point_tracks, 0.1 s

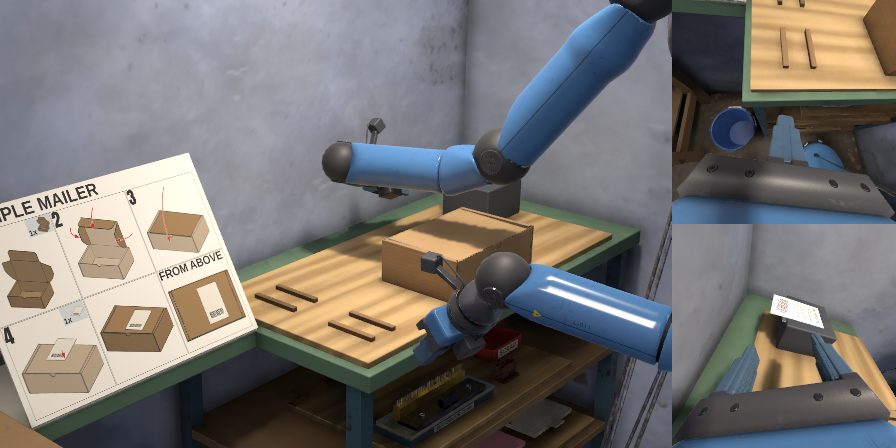R 164 -83 2180, 68 13 72, 72 -27 -64, 74. L 130 188 1618, -40 51 76, 80 -20 56, 0. Base. Camera 1606, 0 -94 -34
0: (378.3, 170.6, 2.094)
1: (400.2, 187.6, 2.210)
2: (436.9, 173.4, 2.150)
10: (464.4, 315.2, 1.527)
11: (429.2, 350.4, 1.624)
12: (418.7, 354.0, 1.613)
base: (0.000, 0.000, 0.000)

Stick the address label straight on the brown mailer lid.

0: (384.9, 177.4, 2.114)
1: (408.9, 184.9, 2.231)
2: (441.4, 164.2, 2.169)
10: (464.4, 315.2, 1.527)
11: (429.2, 350.5, 1.624)
12: (418.8, 354.1, 1.613)
base: (0.000, 0.000, 0.001)
